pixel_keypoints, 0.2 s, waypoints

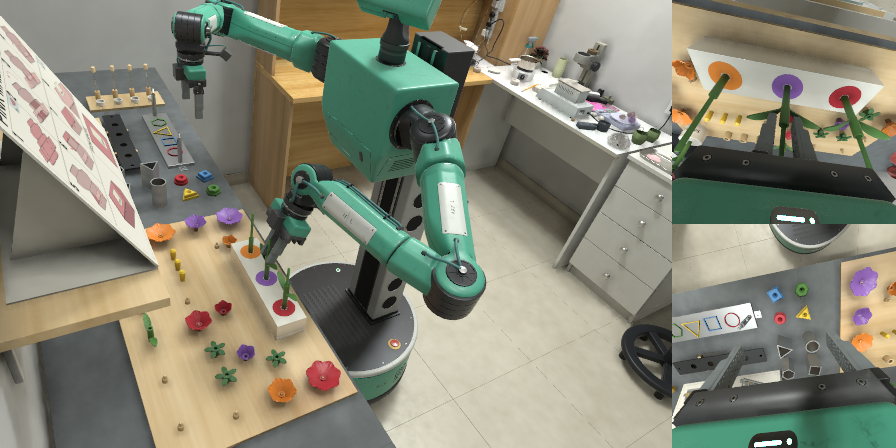R -397 -331 1383, -15 78 61, 48 60 -64, 110. L -154 70 1152, -50 79 36, 49 60 -64, 21. Base. Camera 922, 15 -77 -62

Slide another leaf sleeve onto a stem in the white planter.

R355257500 L457482500437554498428534502 B500499500
